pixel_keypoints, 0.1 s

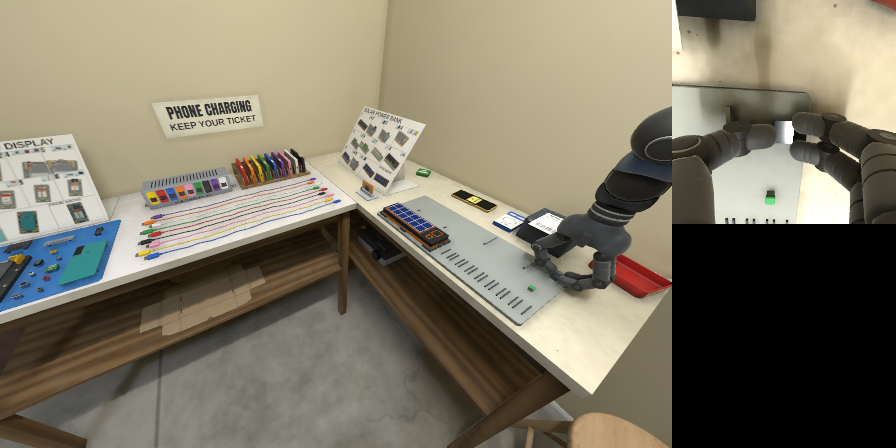R 564 131 579, 1 80 59, 49 51 -71, 12, tips 0 -18 159, 15 17 161, -15 17 161. Camera 476, -1 -80 -60

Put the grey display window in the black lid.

R749521501715572493723579508t500503497i500497497m500497497
